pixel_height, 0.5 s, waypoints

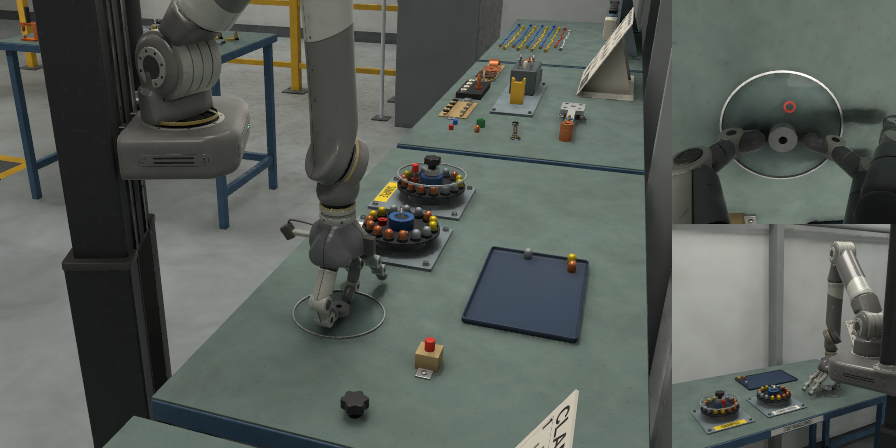R 4 657 1116, 1 100 3, 42 -4 91, 46, tips 0 -36 158, 30 124 157, 0 33 160, -30 124 157. Base. Camera 666, 0 41 91, 100 0 0

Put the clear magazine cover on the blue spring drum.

R338308009500500500470t500509498i500498502m500484497r500498502 B500500500
